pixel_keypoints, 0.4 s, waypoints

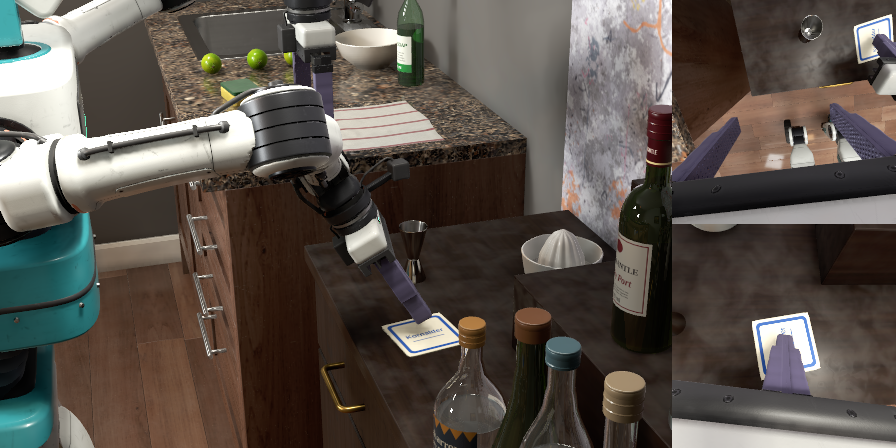R 117 122 1465, 53 76 38, 7 40 -91, 0. L -32 -144 1582, 4 91 41, 24 39 -89, 128. Camera 745, -4 -91 -41

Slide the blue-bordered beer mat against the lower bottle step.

R540550506
